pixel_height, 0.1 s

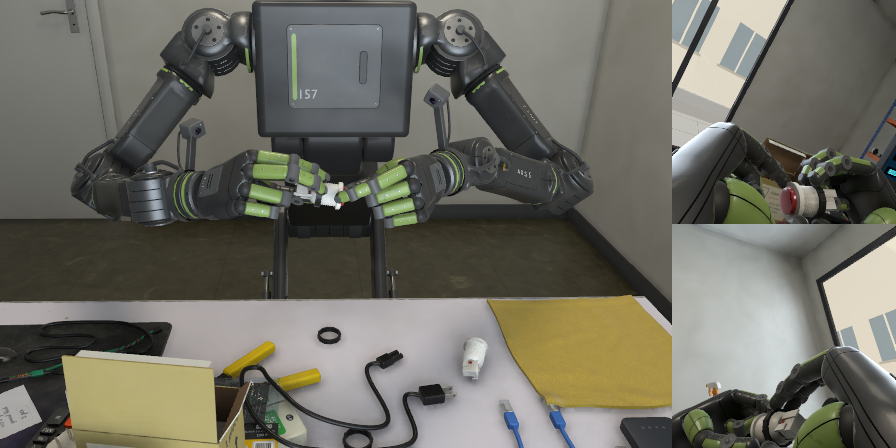R -24 254 650, 97 22 3, 18 -68 -71, 28, tips 15 23 124, 23 65 125, 7 68 125, -10 41 61, -22 40 56. L 12 261 649, -95 23 -20, -11 33 94, 15, tips 15 -25 124, 15 -66 125, 7 -45 63, -10 -43 56, -22 -42 51. Camera 499, 0 42 91, 100 -1 0

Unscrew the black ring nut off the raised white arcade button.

R312188246466492499485t500504499i500497499m500498499r500500500l500500500 L343195237534508500485t503475492i504523492m500500500r500500500l500500500
